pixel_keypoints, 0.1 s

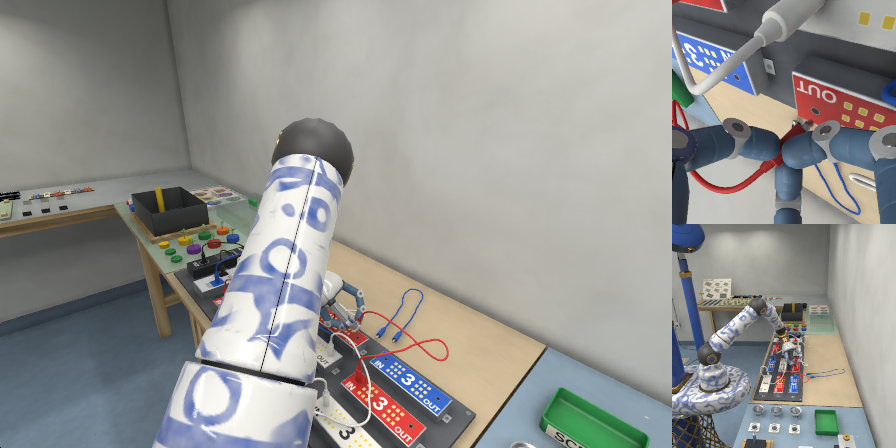R 47 221 707, 67 73 12, -9 -9 99, 6, tips 0 -12 133, 7 4 128, -10 9 133. Base. Camera 538, 1 -93 -37

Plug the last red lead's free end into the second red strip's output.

R485592501521653504521648495t500503498i500500501m503495497 B500500500
